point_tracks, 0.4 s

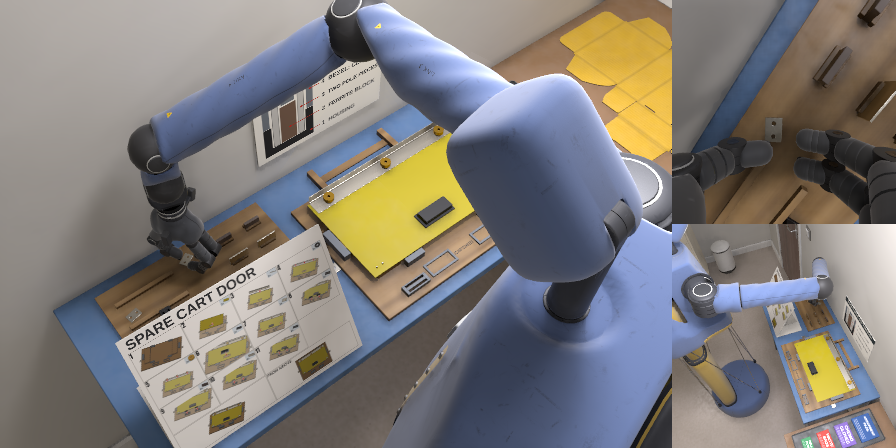R -324 77 1640, 1 58 81, 94 28 -21, 20, tips 0 -22 159, 15 21 160, -15 21 160. Base. Camera 1402, 1 -58 -81
0: (176.7, 226.4, 1.542)
1: (178.2, 255.6, 1.644)
2: (194.8, 261.0, 1.636)
3: (0.000, -0.022, 0.159)
4: (0.015, 0.021, 0.160)
5: (-0.015, 0.021, 0.160)
base: (0.000, 0.000, 0.000)

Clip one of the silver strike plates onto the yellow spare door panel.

0: (177.9, 227.3, 1.546)
1: (178.9, 256.2, 1.647)
2: (195.6, 261.7, 1.639)
4: (0.015, 0.021, 0.161)
5: (-0.015, 0.021, 0.161)
base: (0.000, 0.000, 0.001)
